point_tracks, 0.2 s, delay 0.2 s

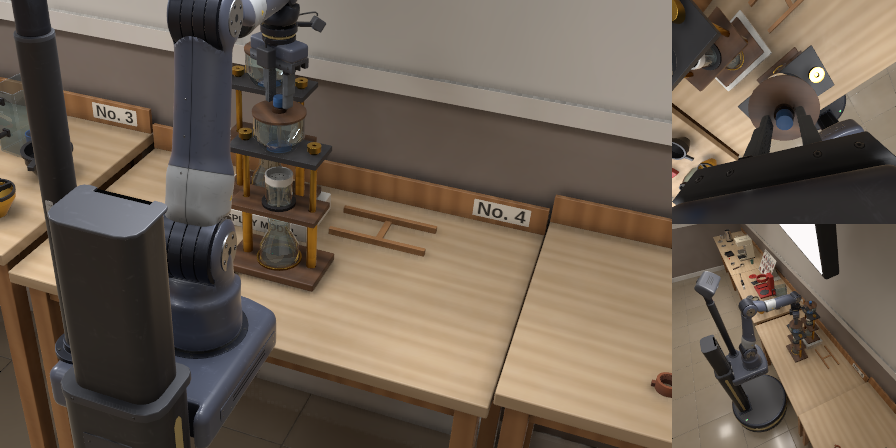R -110 -245 1718, -3 84 55, 75 38 -54, 36. Base. Camera 1878, 4 -84 -55
0: (278.0, 38.5, 1.652)
1: (268.2, 92.8, 1.733)
2: (288.6, 101.6, 1.702)
base: (0.000, 0.000, 0.000)

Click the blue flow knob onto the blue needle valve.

0: (266.8, 24.2, 1.596)
1: (264.0, 77.6, 1.687)
2: (284.9, 86.3, 1.657)
